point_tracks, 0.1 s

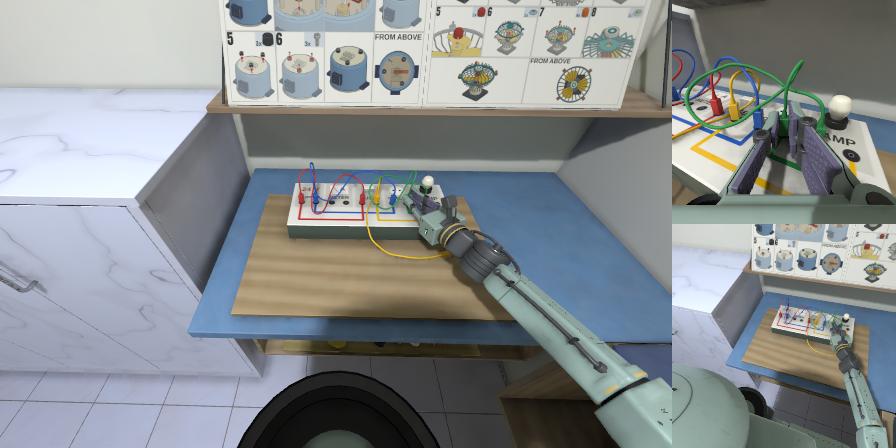R 200 -66 698, -38 -58 72, 92 -29 25, 12. Base. Camera 1347, 0 -70 -72
0: (440.3, 224.5, 0.611)
1: (405.1, 199.8, 0.694)
2: (415.3, 196.6, 0.702)
base: (0.000, 0.000, 0.000)

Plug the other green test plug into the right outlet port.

0: (440.3, 224.4, 0.611)
1: (402.7, 200.2, 0.692)
2: (417.7, 195.4, 0.703)
